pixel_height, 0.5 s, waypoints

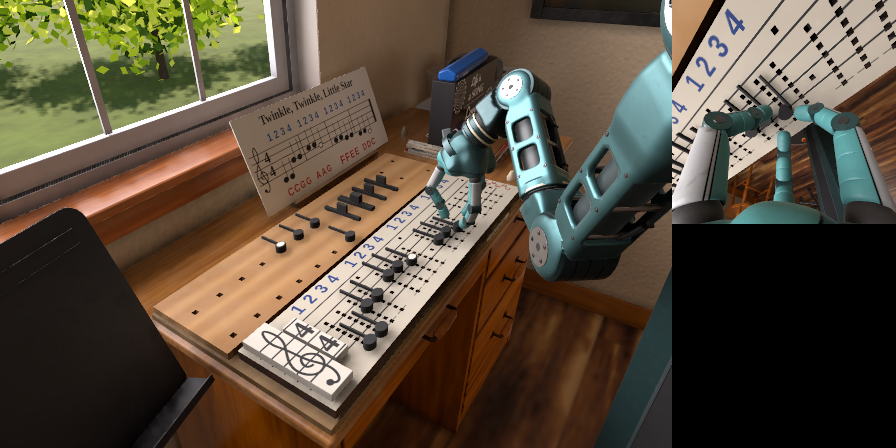R 216 464 761, -2 100 0, 94 2 -33, 32, tips 0 -25 152, 20 12 152, -21 12 152. Base. Camera 528, -2 53 85, 100 3 0

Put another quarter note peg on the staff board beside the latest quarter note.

R366212081500500499501t500500501i501500500m499500500 B500500500
